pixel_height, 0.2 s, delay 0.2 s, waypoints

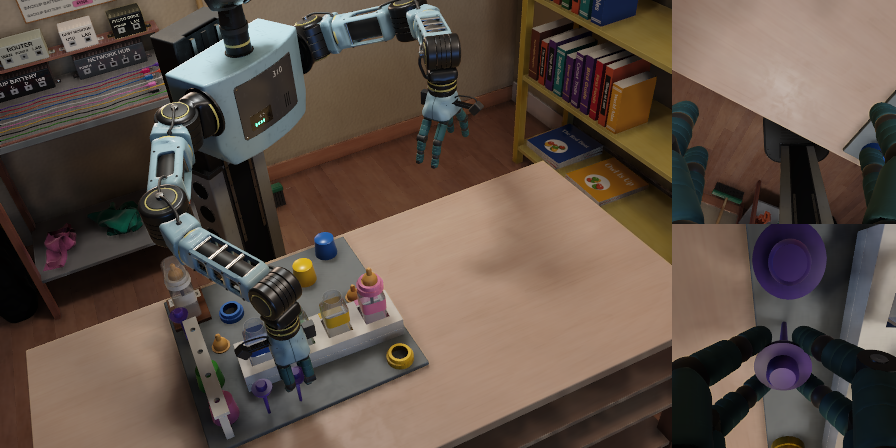R -193 1017 781, 0 100 0, -38 0 93, 13, tips 19 -16 130, 19 13 130, -19 15 130, -19 -16 130. L 137 854 1249, 0 100 0, -60 0 -80, 112, tips 19 66 131, 19 -66 131, -19 -66 131, -19 66 131. Base. Camera 1107, -7 64 76, 99 11 0

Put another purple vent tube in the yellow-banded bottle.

R303336145500500500487t500506498i500489496m500490496r500511496 L442143254500500500500 B500500500
